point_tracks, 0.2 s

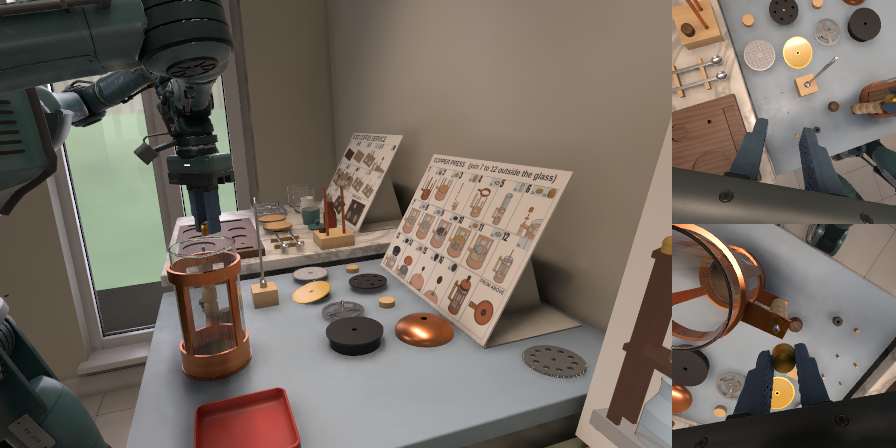R -221 2 740, 6 97 25, -84 -8 53, 22. L -272 -153 911, 46 88 12, -23 26 -94, 32. Base. Camera 367, -6 -97 -24
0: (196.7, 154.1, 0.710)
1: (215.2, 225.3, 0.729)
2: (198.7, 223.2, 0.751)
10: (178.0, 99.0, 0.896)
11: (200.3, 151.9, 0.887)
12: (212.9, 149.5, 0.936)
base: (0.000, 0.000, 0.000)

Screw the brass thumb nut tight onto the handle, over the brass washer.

0: (196.2, 160.8, 0.714)
1: (213.1, 230.9, 0.736)
2: (199.5, 229.6, 0.751)
10: (178.0, 99.0, 0.896)
11: (200.4, 152.0, 0.886)
12: (212.9, 149.6, 0.935)
